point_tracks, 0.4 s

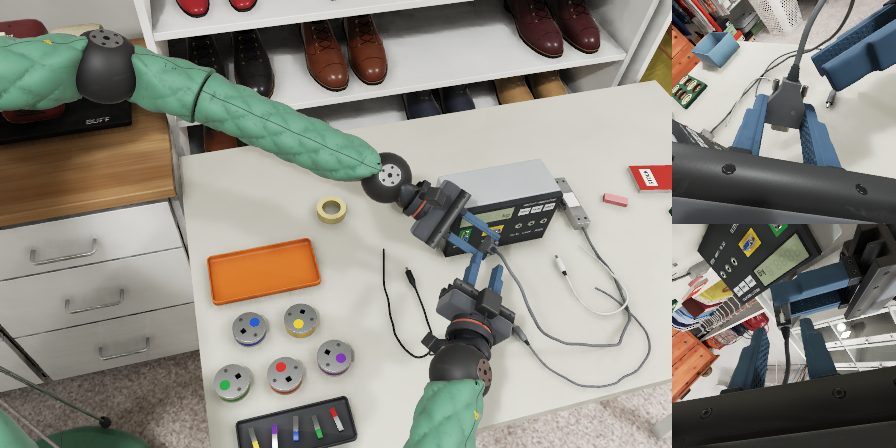R 250 71 945, 35 -70 63, -85 -52 -10, 31. L 260 35 990, 83 55 4, -55 83 12, 31. Camera 946, 1 -62 -79
0: (471.1, 323.9, 0.870)
1: (498.1, 273.4, 0.948)
2: (472.8, 257.8, 0.942)
10: (427.5, 205.1, 0.985)
11: (476.1, 255.1, 0.993)
12: (493.1, 231.1, 0.987)

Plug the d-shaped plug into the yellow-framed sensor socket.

0: (470.5, 323.0, 0.868)
1: (497.5, 272.6, 0.946)
2: (472.3, 256.8, 0.940)
10: (427.2, 205.2, 0.985)
11: (481.1, 247.9, 0.991)
12: (487.8, 238.5, 0.988)
